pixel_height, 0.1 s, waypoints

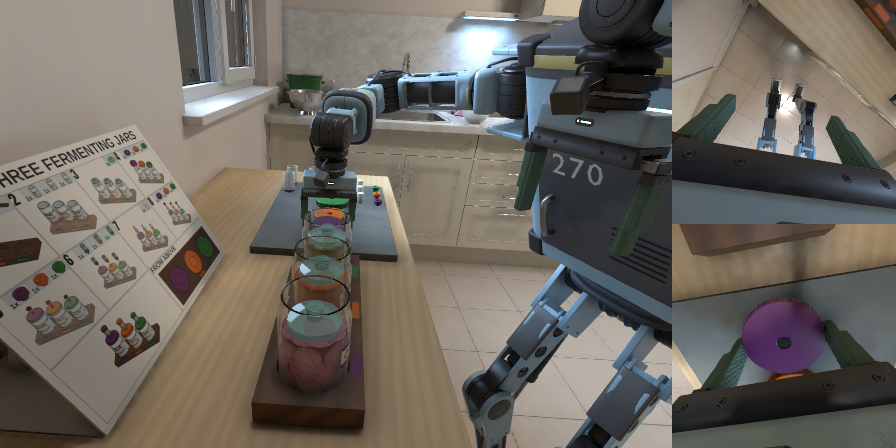R -3 343 748, -1 100 -1, -100 -1 -4, 89. L 267 152 376, 0 100 0, -37 0 93, 110. Base. Camera 396, 2 41 91, 100 -5 0

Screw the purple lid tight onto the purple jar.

R328200118501476500490 L567218245500500500500 B499500500
